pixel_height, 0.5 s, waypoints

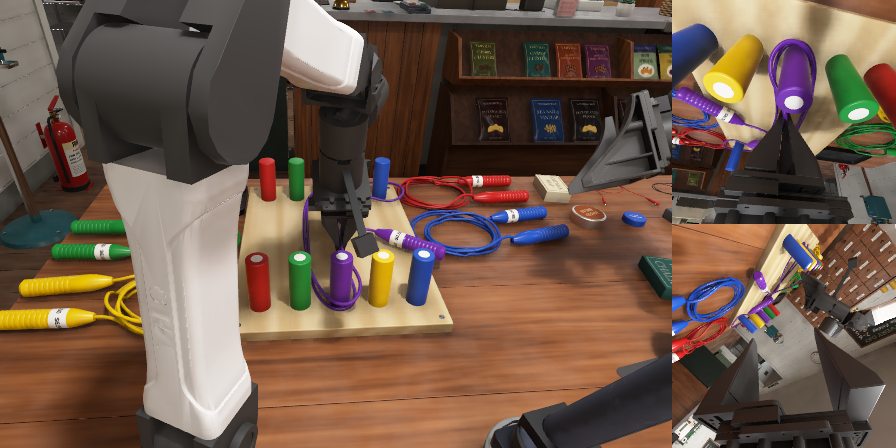R 348 257 516, -93 35 13, -31 -54 -78, 75. L 19 351 486, 1 96 29, -100 3 -6, 3. Camera 416, 2 54 84, 100 -4 0

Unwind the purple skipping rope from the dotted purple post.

L346229109533510503497
